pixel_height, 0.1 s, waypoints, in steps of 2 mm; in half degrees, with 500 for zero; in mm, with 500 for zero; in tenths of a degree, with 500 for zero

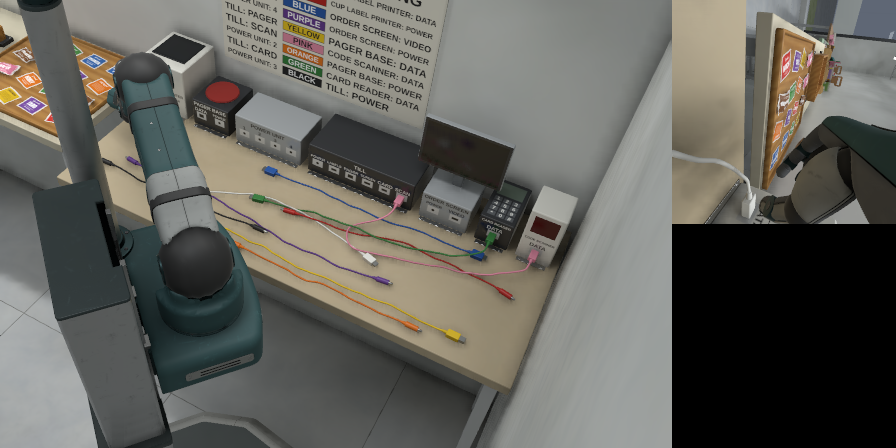R -427 1117 1404, 29 58 76, -93 0 36, 14, tips 15 27 124, 15 68 125, 6 43 74. Base. Camera 2039, 5 74 67, 100 -6 0

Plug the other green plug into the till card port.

R138100461500501500554t500462499i500537499m500501499 B500500500
